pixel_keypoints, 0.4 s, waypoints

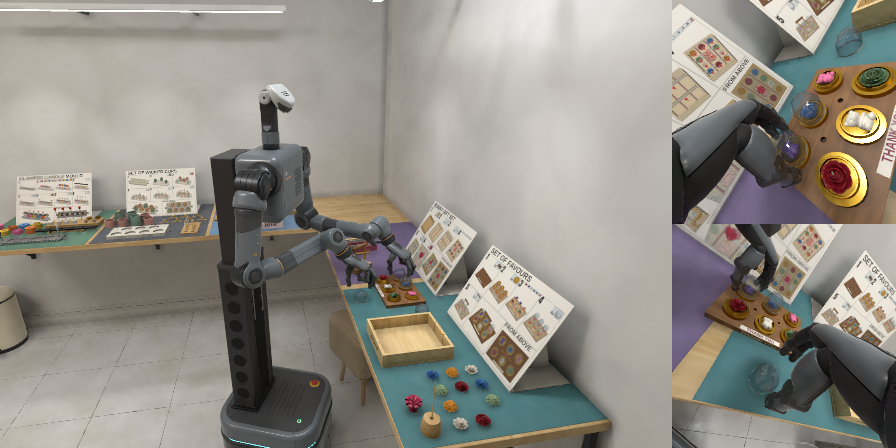R 92 232 1646, 0 94 34, 100 2 -5, 64, tips 17 6 124, 27 87 125, 6 87 125, -13 41 67. L 271 208 1794, 1 93 36, -92 -13 37, 58, tips 16 -9 124, 27 -84 125, 6 -84 125, -13 -40 66. Base. Camera 871, -1 -94 -35

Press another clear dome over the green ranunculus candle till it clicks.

R524550505511591505535592504t500500500i500501500m500500500r500500500 L564533500554569499570574501t500501500i500500500m500499500r500500500 B500500500
